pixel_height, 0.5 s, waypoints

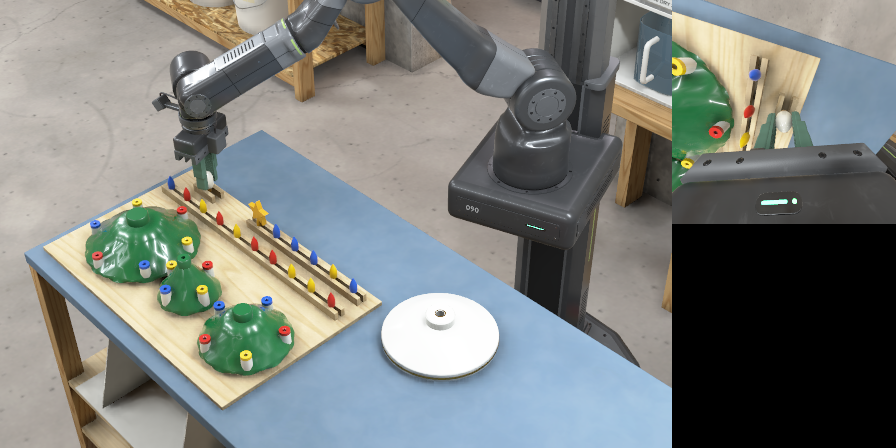R -300 1252 1706, 0 100 0, 47 0 88, 22. Base. Camera 1298, -3 63 78, 100 4 0

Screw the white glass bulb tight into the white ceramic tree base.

R217165095500490500494 B500500500
